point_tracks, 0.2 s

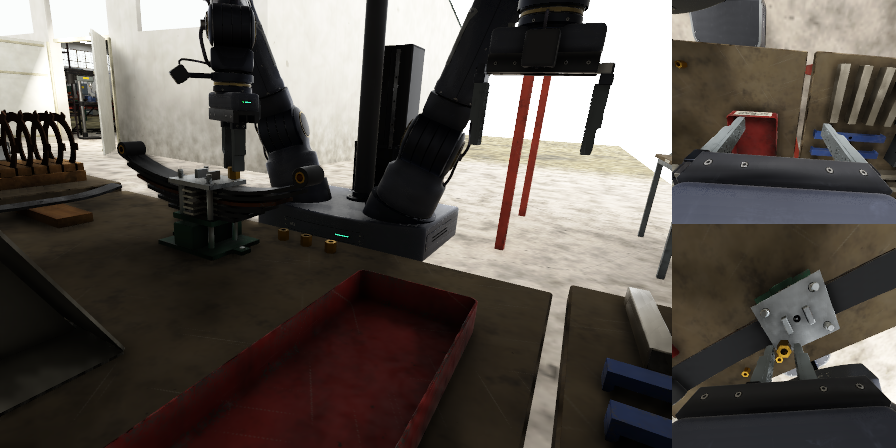R -184 -109 724, -5 96 28, -60 -25 76, 27. L 229 -101 480, -5 96 28, 85 19 -49, 110. Base. Camera 258, 5 -96 -28
0: (231.7, 92.3, 0.691)
1: (238.4, 164.1, 0.706)
2: (227.8, 160.5, 0.742)
10: (547.4, 28.2, 0.446)
11: (590.8, 143.2, 0.448)
12: (472.0, 134.0, 0.512)
base: (0.000, 0.000, 0.000)

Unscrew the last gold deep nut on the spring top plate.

0: (231.8, 91.9, 0.691)
1: (231.0, 163.8, 0.701)
2: (234.6, 160.2, 0.747)
10: (547.2, 28.2, 0.446)
11: (590.7, 143.2, 0.448)
12: (471.9, 134.0, 0.512)
